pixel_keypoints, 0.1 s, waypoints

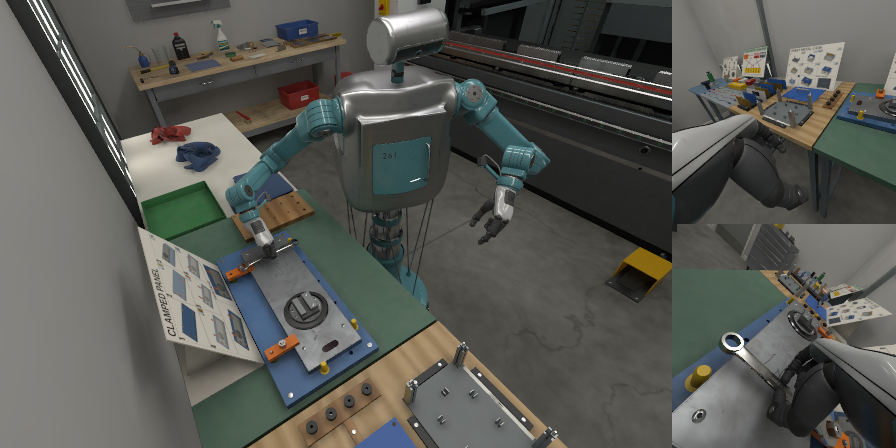R -218 104 1125, 8 75 65, 50 53 -68, 4, tips 18 32 107, 19 59 109, 6 44 67. L 396 21 947, -44 68 58, -1 -65 76, 37, tips 15 -11 124, 15 -82 126, 6 -44 74. Base. Camera 828, -7 -76 -65

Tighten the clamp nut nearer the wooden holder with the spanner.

R426505500432543496434547502t499502498i501494497m500500500 L671463500637501497642518504t500499500i501501500m500500500 B500500500
